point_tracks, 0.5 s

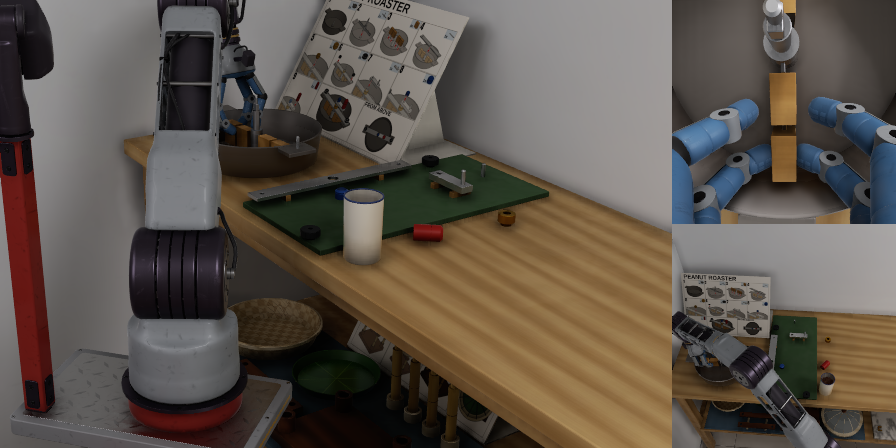R -184 -186 2021, 14 97 21, -79 24 -56, 34, tips 18 -25 146, 18 25 146, -18 14 144, -18 -14 144. Camera 656, 2 -92 -38
0: (226.5, 59.9, 1.996)
1: (249.1, 121.2, 2.036)
2: (224.8, 126.5, 2.006)
3: (0.018, -0.025, 0.146)
4: (0.018, 0.025, 0.146)
5: (-0.018, 0.014, 0.144)
6: (-0.018, -0.014, 0.144)

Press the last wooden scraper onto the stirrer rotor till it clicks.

0: (228.7, 59.6, 1.999)
1: (251.0, 121.1, 2.037)
2: (225.7, 126.1, 2.008)
5: (-0.018, 0.011, 0.139)
6: (-0.018, -0.011, 0.140)
